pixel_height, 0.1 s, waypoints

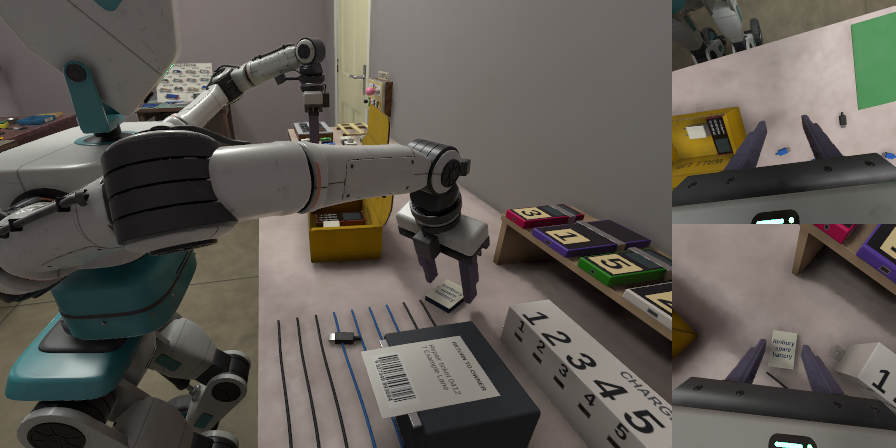R 196 372 490, 31 91 26, 66 0 -75, 66. L -65 266 984, 0 100 0, -9 0 100, 65. Camera 405, -1 46 89, 100 1 0

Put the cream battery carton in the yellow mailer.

R448289020500499500497 L314150139500500499500
